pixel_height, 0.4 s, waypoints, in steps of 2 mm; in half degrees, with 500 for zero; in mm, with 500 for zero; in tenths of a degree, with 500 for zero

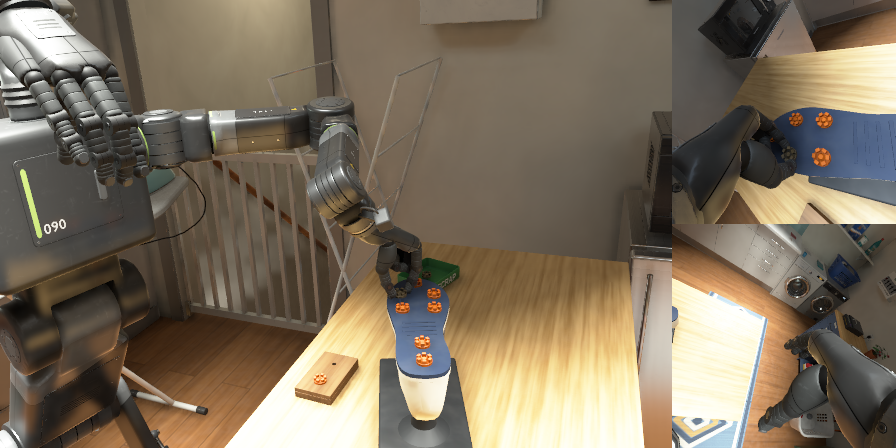R -230 121 527, 0 100 0, 78 0 -62, 96, tips 15 -12 123, 21 106 124, 4 106 125, -13 107 122, -28 104 102. L 81 462 892, 0 100 -2, -87 -1 -50, 8, tips 14 -30 124, 16 -62 125, 6 -45 63, -10 -43 56, -22 -42 51. Base. Camera 1480, -2 35 94, 100 6 0

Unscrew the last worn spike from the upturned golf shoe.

R096159679t500500500 L399287509502419500499t500501500i500499500m500501500r500500500l500500500 B500500500
